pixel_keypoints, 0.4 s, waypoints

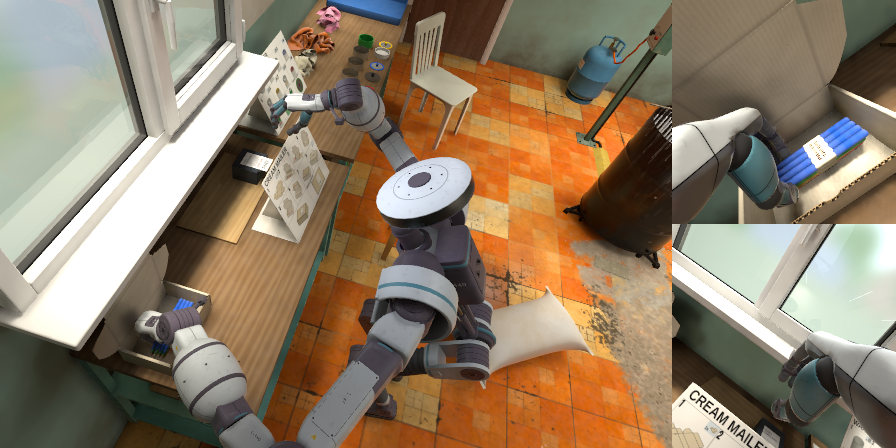R -176 -327 1452, -54 50 68, -84 -41 -36, 31, tips 22 32 153, 30 84 155, 6 84 155. L -522 339 1283, -13 62 77, 93 34 -12, 42, tips 21 -20 154, 30 -83 155, 5 -81 155. Base. Camera 1328, 13 -63 -77

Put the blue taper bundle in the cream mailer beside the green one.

R464317500453359499442350501t500500500m500500500 L318638492336673492316659493t500502500i500499500m500499500 B500500500
